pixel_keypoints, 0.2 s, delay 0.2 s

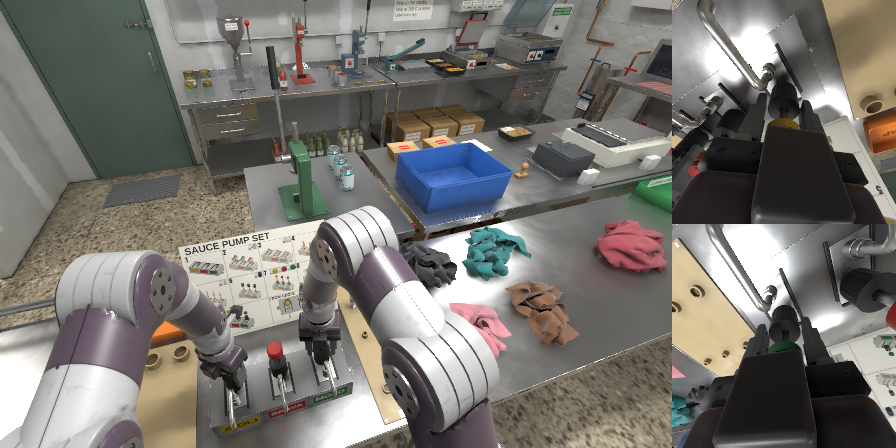R -37 312 788, 0 77 64, -100 2 -2, 47. L -247 355 739, 0 76 65, -92 -25 30, 47. Base. Camera 1698, 0 -76 -65

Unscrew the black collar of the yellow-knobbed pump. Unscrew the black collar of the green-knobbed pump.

R483641495492697468477666523 L383682495396700516394742475 B500500500
